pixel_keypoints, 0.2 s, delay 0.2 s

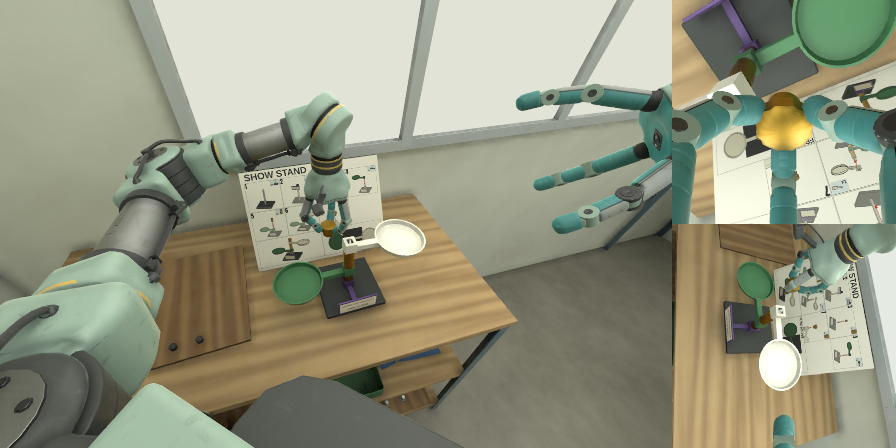R 252 -66 320, -80 22 56, 19 -79 58, 142, tips 0 -82 147, 71 41 147, -71 41 147. L -18 2 616, 0 75 67, -94 24 -26, 28, tips 0 22 145, 18 -11 146, -20 -12 146. Base. Head 25 42. Camera 1519, 0 -74 -67

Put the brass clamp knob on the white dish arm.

R862353498 L515437516507506512518496518t500476487i470518479m530518479 B500500500 E501500
